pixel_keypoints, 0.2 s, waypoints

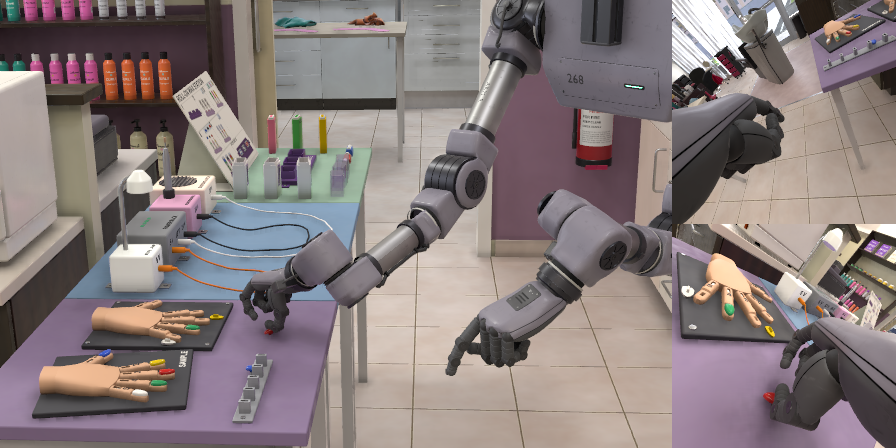R -135 182 1853, -19 88 43, -64 -44 63, 10, tips 15 29 108, 22 64 109, 5 44 74, -11 40 66, -27 38 60. L 221 201 1391, -9 93 35, 96 -1 28, 0, tips 27 -83 88, 26 -110 121, 5 -41 64, -11 -37 59, -27 -37 55. Base. Camera 739, -2 -95 -30

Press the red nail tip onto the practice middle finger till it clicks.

R436561499432653499420638500t500499501i500500500m500500500r500500500l500500500 L672599500t500500500i500499500m500501500r500500500l500500500 B500500500
